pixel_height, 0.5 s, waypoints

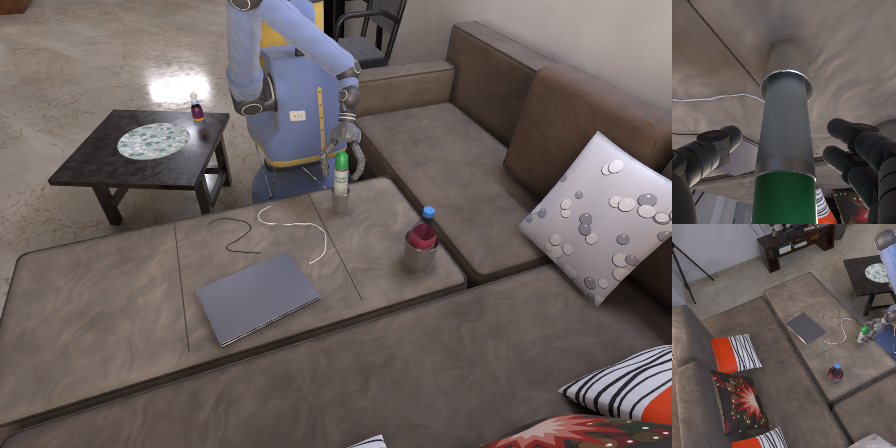R 30 852 1188, -10 82 -56, 98 -1 -19, 84, tips 0 -54 177, 15 53 178, -15 52 178. Camera 1018, 1 68 73, 100 -1 0

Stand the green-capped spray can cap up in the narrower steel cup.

R340168176500500500506t500497500i500503500m500503500
